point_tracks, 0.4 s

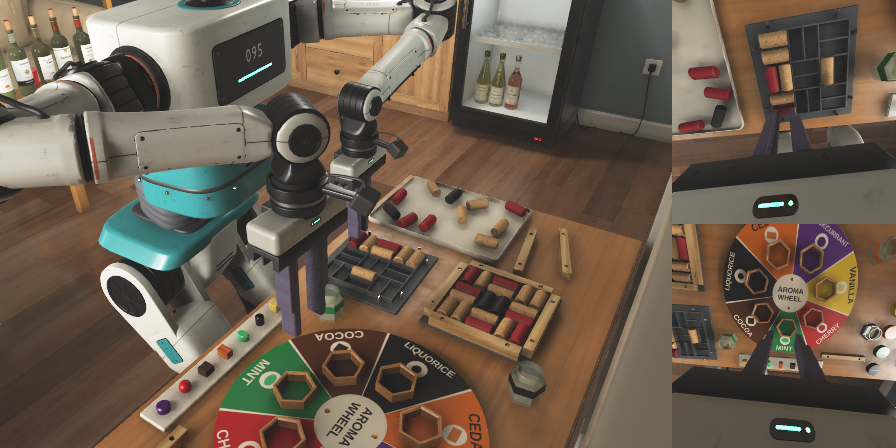R -41 116 737, 1 84 55, -59 44 -67, 40. L 44 7 1119, 1 84 55, -52 47 -71, 18. Base. Camera 668, -1 -84 -55
0: (299.3, 236.6, 0.671)
1: (317.3, 300.7, 0.757)
2: (288.4, 326.1, 0.717)
10: (357.9, 172.4, 1.054)
11: (352.4, 231.2, 1.106)
12: (362.0, 221.9, 1.133)
base: (0.000, 0.000, 0.000)

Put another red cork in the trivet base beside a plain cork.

0: (299.6, 236.7, 0.671)
1: (317.6, 300.8, 0.757)
2: (288.6, 326.2, 0.717)
10: (357.8, 179.4, 1.062)
11: (353.1, 236.6, 1.116)
12: (361.1, 228.8, 1.139)
